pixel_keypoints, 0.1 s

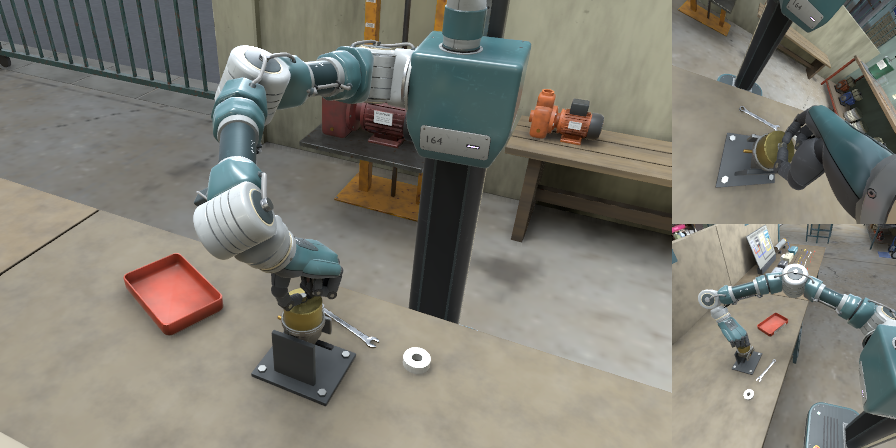R -44 113 814, 0 83 56, 76 -37 54, 0, tips 18 36 106, 18 57 109, 7 45 63, -10 42 56, -22 42 51. Camera 686, 1 -83 -56

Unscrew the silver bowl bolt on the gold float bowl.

R468513502467620502471609504t501514492i504485489m500500500r500500500l501499501
